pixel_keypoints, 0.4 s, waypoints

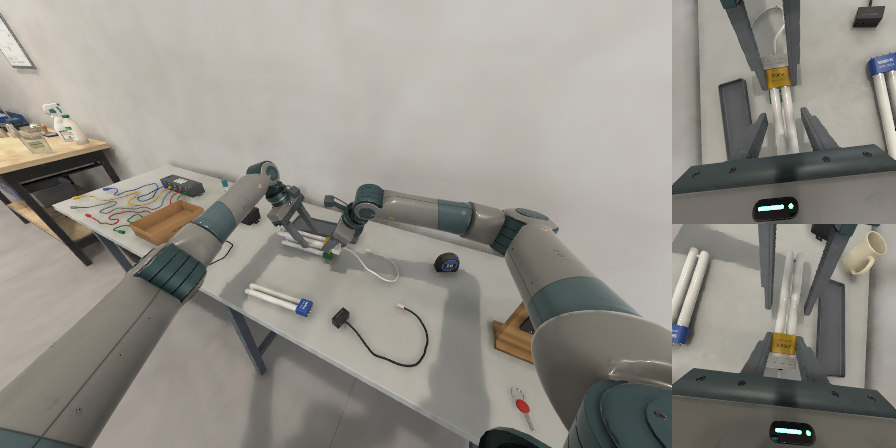R -24 63 757, -41 45 79, 36 -72 60, 43. L -92 44 776, 44 70 57, -37 71 -60, 62. Camera 597, 0 -80 -59

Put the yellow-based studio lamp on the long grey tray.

R509494536491527532496511524 L434457421447517416463483439
